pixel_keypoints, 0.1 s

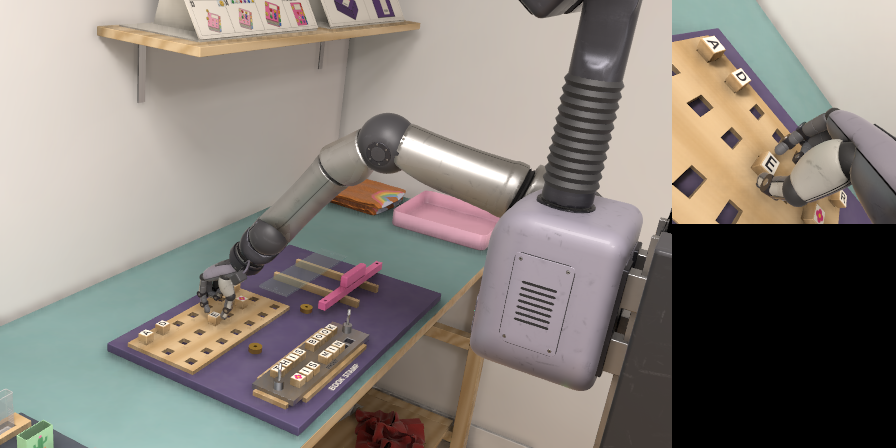R -224 160 1394, -10 93 36, -87 -26 42, 14, tips 13 21 104, 13 58 105, 5 36 62, -8 34 55. Base. Camera 726, 11 -93 -36

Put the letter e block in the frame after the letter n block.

R381546503385637504373630502t500503500i500497500m500500501r500500501 B500500500
